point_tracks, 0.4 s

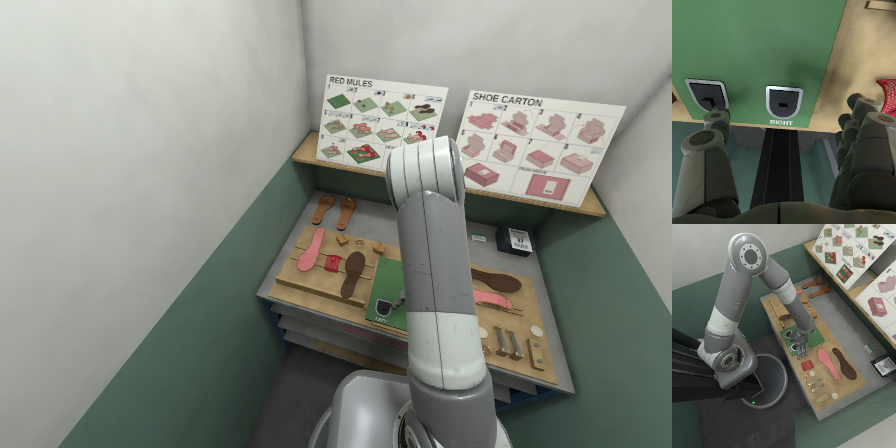R 291 299 866, -6 79 61, 96 21 -17, 152, tips 0 -88 178, 30 92 177, 0 89 179, -30 92 178. Base. Camera 1710, 0 -68 -73
0: (430.1, 288.0, 0.793)
1: (394.7, 303.5, 0.881)
2: (446.0, 317.0, 0.851)
3: (0.000, -0.088, 0.178)
4: (0.030, 0.092, 0.177)
5: (0.000, 0.089, 0.179)
6: (-0.030, 0.092, 0.178)
base: (0.000, 0.000, 0.000)

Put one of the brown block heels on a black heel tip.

0: (431.1, 286.1, 0.784)
1: (397.2, 302.4, 0.871)
2: (445.0, 314.9, 0.844)
3: (0.000, -0.081, 0.176)
4: (0.030, 0.078, 0.178)
5: (0.000, 0.078, 0.178)
6: (-0.030, 0.078, 0.178)
